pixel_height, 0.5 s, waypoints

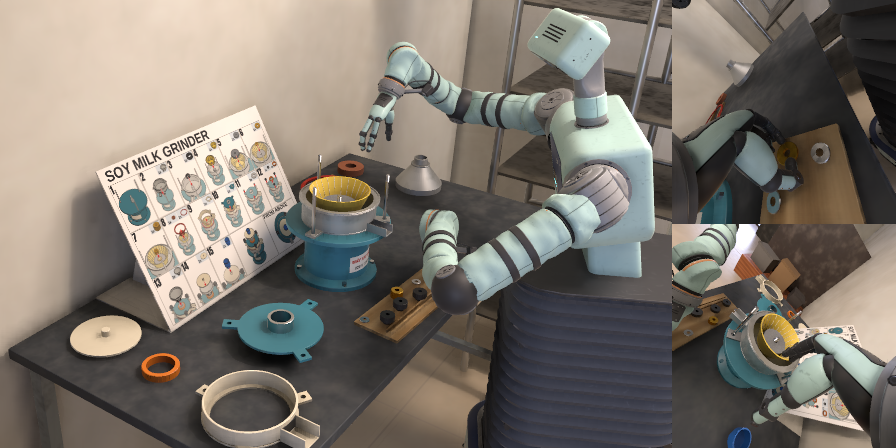R 133 695 1769, -3 100 2, -60 0 -80, 80, tips 13 -8 104, 18 84 106, 3 87 105. L 282 965 1613, 0 100 -1, -9 -1 -100, 13, tips 14 -21 91, 15 -56 92, 5 -37 56. Base. Camera 978, 2 46 89, 100 -5 0

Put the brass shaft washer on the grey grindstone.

R377141283500500500499t500500500i500502499m500500500 L435270026500500500487t500492497i501509497m500499497 B500500500
